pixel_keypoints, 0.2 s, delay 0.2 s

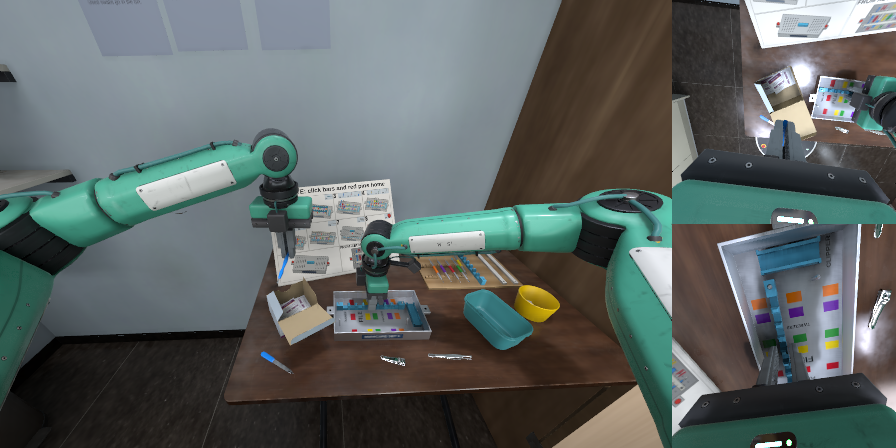R 96 214 614, 0 86 51, 1 51 -86, 17. L -103 59 484, 1 86 51, 100 2 -4, 5. Base. Camera 1296, 0 -86 -50

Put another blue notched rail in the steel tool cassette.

R551543495545583512546608477 L445464499456540500447539499 B500500500
